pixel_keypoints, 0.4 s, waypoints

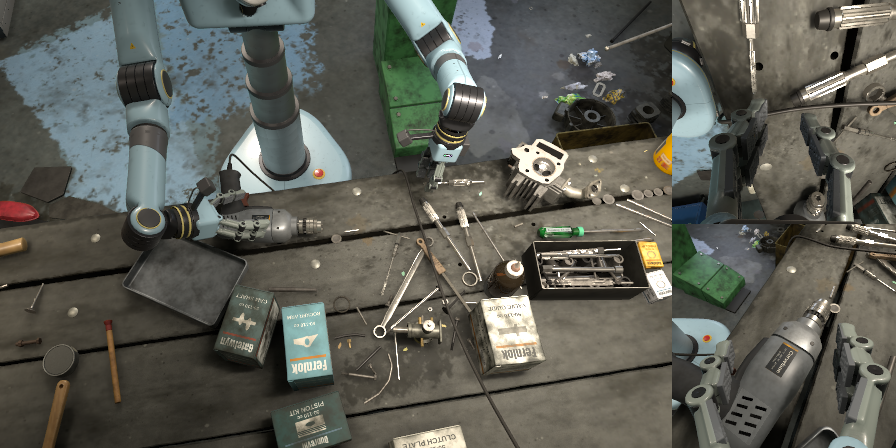R -175 -28 1031, 75 -15 64, 54 70 -46, 85. L 209 -98 1114, -15 58 80, 4 82 -58, 32. Camera 1019, -2 -45 -90

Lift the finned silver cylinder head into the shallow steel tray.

R388481518431432497452488504 L636361499627427507623400504
